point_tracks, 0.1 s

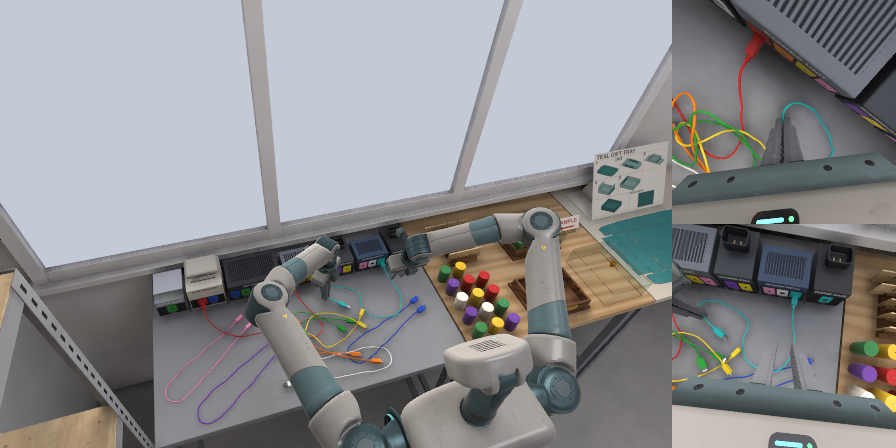R 214 178 1526, -14 42 90, 95 -19 24, 25. L -39 265 1599, -3 71 70, 48 -60 63, 2. Base. Camera 1348, 3 -71 -71
0: (405.1, 262.0, 1.418)
1: (389.6, 274.7, 1.521)
2: (401.2, 272.0, 1.532)
10: (325.0, 274.3, 1.515)
11: (326.0, 292.4, 1.606)
12: (323.0, 296.7, 1.592)
base: (0.000, 0.000, 0.000)

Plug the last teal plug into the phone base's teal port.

0: (405.0, 262.0, 1.418)
1: (389.5, 274.7, 1.521)
2: (401.2, 271.9, 1.531)
10: (324.8, 276.7, 1.524)
11: (326.8, 291.7, 1.625)
12: (321.8, 301.6, 1.593)
